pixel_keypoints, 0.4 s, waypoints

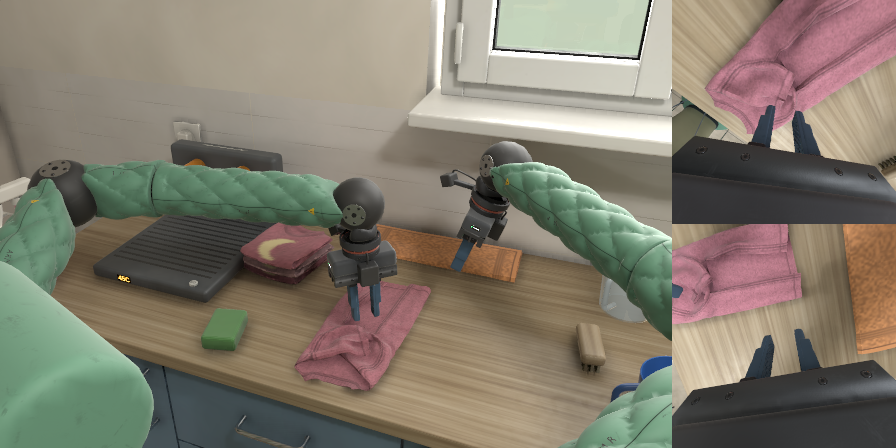R 236 66 1178, -26 78 56, 41 -44 80, 30. L 52 154 1104, 8 89 44, 96 -19 20, 25. Camera 744, -2 -88 -47

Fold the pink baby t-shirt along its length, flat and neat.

R642472512614557509622536513 L508498536527579538504593528
